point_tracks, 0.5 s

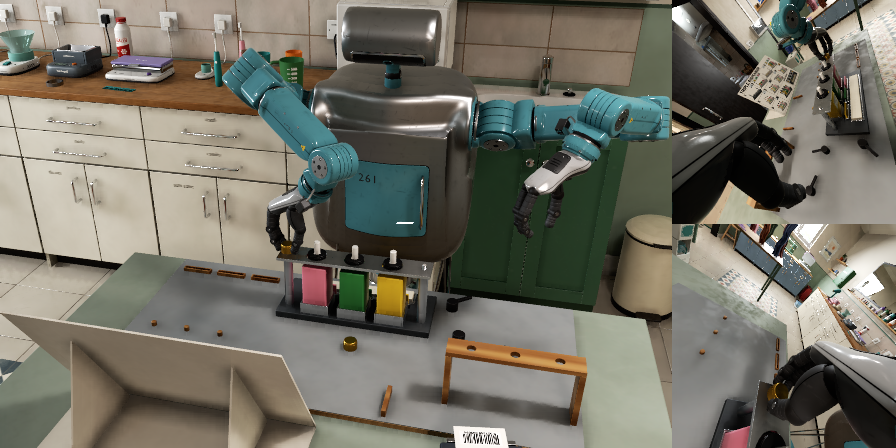R -94 41 1370, 0 89 46, -78 -29 56, 17, tips 15 30 124, 24 63 125, 6 62 125. L 360 1 1245, 0 89 46, 86 -24 45, 43, tips 15 -18 124, 24 -76 125, 6 -76 125. Base. Camera 834, 0 -89 -46
0: (284.5, 188.5, 1.315)
1: (294.0, 247.0, 1.360)
2: (279.9, 241.2, 1.381)
3: (0.015, 0.030, 0.124)
4: (0.024, 0.063, 0.125)
5: (0.006, 0.062, 0.125)
10: (546.2, 161.4, 1.189)
11: (549.6, 219.6, 1.259)
12: (523.9, 228.0, 1.231)
13: (0.015, -0.018, 0.124)
14: (0.024, -0.076, 0.125)
15: (0.006, -0.076, 0.125)
base: (0.000, 0.000, 0.000)

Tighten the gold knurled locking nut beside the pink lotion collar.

0: (285.1, 187.9, 1.313)
1: (290.2, 245.8, 1.360)
2: (283.5, 241.5, 1.376)
3: (0.017, 0.040, 0.121)
4: (0.023, 0.057, 0.123)
5: (0.006, 0.058, 0.123)
10: (546.4, 161.1, 1.190)
11: (549.6, 219.3, 1.259)
12: (524.0, 227.7, 1.231)
13: (0.015, -0.018, 0.125)
